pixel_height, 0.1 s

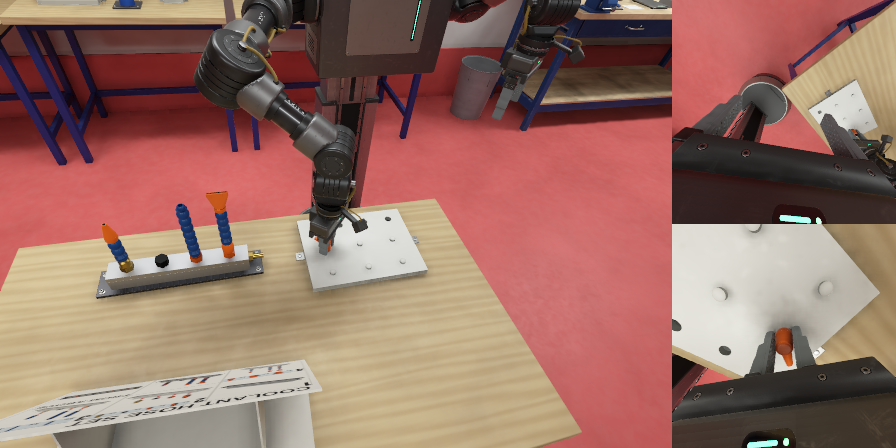R 31 699 595, 0 100 0, -44 0 -90, 24. L 430 391 792, 0 100 0, -60 0 -80, 110. Base. Camera 729, 6 72 69, 100 -8 0

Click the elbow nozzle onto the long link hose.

R326243036500500500476 L506103337 B500500500
